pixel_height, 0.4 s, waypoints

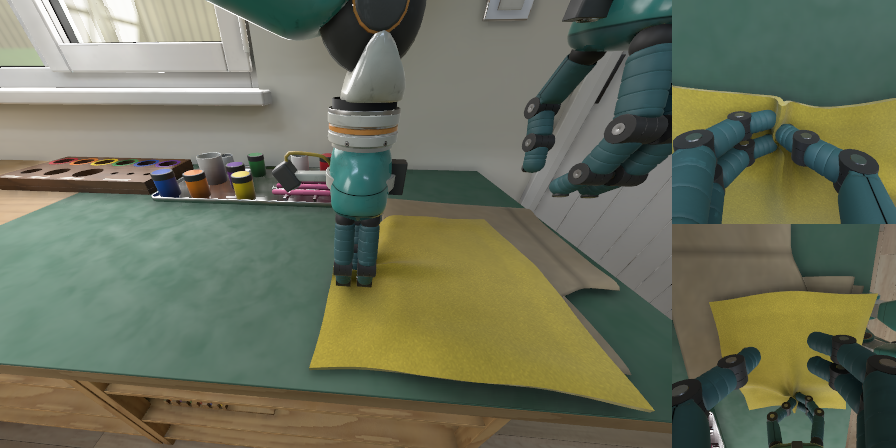R 203 69 201, -1 100 1, -8 0 -100, 38, tips 0 -28 146, 12 27 147, -12 27 147. L 23 196 206, 0 100 -1, 10 1 99, 0, tips 0 2 141, 12 -14 144, -12 -12 145. Base. Head 0 33. Camera 214, 0 55 84, 100 0 0

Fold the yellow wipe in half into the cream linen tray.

R539168143499500500500t500500500i500501500m500500501 L341259026500500500500t500478485i500515494m500522489 B500500500
